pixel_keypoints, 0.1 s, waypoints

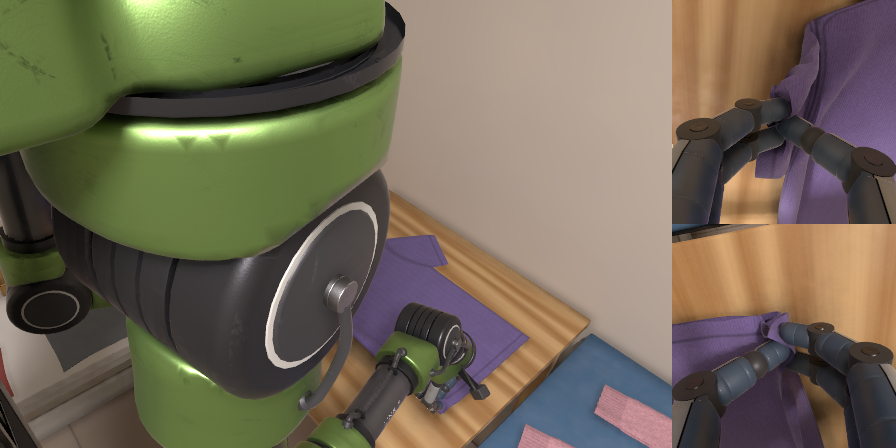R 176 303 893, -4 78 63, -80 35 -49, 0, tips 0 -5 141, 12 5 144, -12 6 144. L -54 136 1015, -4 78 62, 69 -43 58, 0, tips 0 5 141, 12 -5 144, -12 -6 144. Base. Camera 819, 5 -78 -63

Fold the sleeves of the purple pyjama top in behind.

R617686506607747504599755503t500521487i500482490m500481490 L488518518490582516483589517t500478485i500518491m500518491 B500500500
